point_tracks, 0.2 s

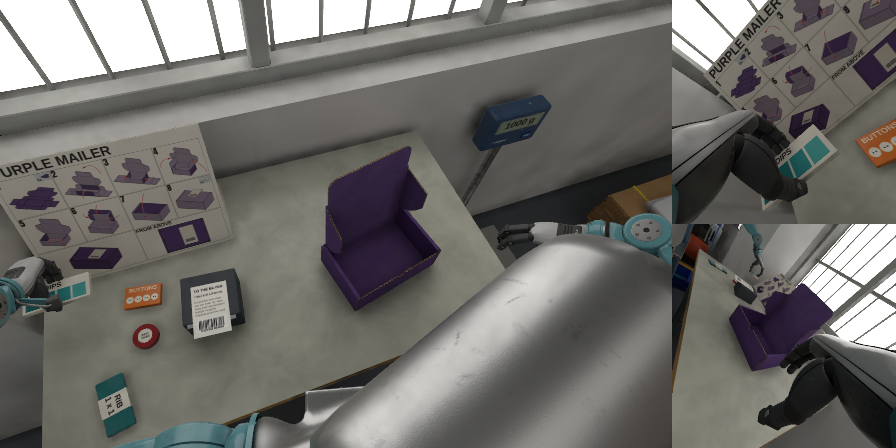R 394 63 830, -28 41 87, -87 -49 -5, 66, tips 15 6 125, 21 87 126, 4 87 125. L -573 136 786, -6 50 87, 38 81 -44, 49, tips 15 -11 124, 22 -75 125, 5 -76 125. Base. Camera 881, 5 -52 -85
0: (561.9, 230.4, 0.726)
1: (534.7, 261.8, 0.832)
2: (500.8, 242.4, 0.828)
3: (0.015, 0.006, 0.125)
4: (0.021, 0.087, 0.126)
5: (0.004, 0.087, 0.125)
10: (15.5, 266.0, 0.682)
11: (55.3, 304.9, 0.771)
12: (53.3, 274.7, 0.802)
13: (0.015, -0.011, 0.124)
14: (0.022, -0.075, 0.125)
15: (0.005, -0.076, 0.125)
base: (0.000, 0.000, 0.000)

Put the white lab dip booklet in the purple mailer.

0: (561.8, 230.5, 0.726)
1: (534.5, 261.9, 0.832)
2: (500.8, 242.5, 0.828)
5: (0.004, 0.088, 0.126)
10: (20.7, 264.0, 0.681)
11: (59.8, 299.9, 0.773)
12: (58.0, 276.1, 0.797)
13: (0.016, -0.035, 0.121)
14: (0.021, -0.061, 0.123)
15: (0.004, -0.068, 0.124)
